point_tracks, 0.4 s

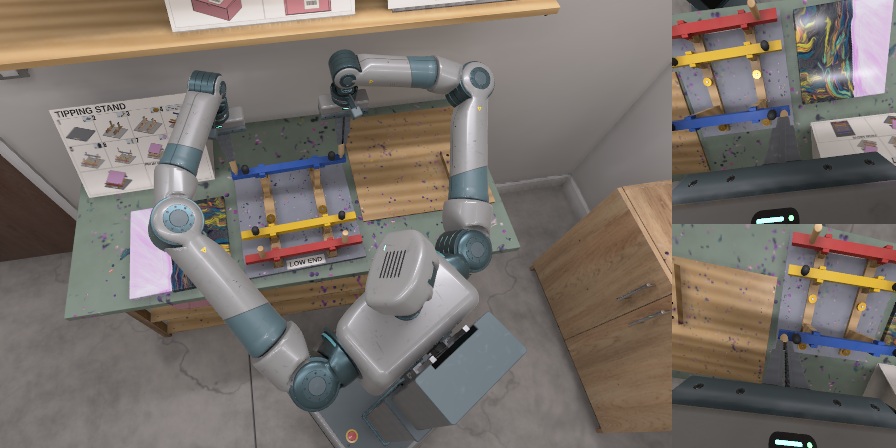R 17 -251 1234, -2 46 89, -98 18 -11, 5. L -303 -195 1198, -2 47 88, -98 18 -11, 0. Base. Camera 1228, 1 -46 -89
0: (342.1, 109.1, 1.127)
1: (345.0, 137.1, 1.235)
2: (336.8, 138.4, 1.232)
10: (219.8, 126.8, 1.092)
11: (225.8, 155.4, 1.197)
12: (232.8, 154.3, 1.199)
base: (0.000, 0.000, 0.000)

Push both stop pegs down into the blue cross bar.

0: (342.0, 110.9, 1.134)
1: (344.0, 138.8, 1.242)
2: (337.4, 139.8, 1.239)
10: (220.6, 129.1, 1.100)
11: (226.5, 157.3, 1.205)
12: (233.6, 156.2, 1.207)
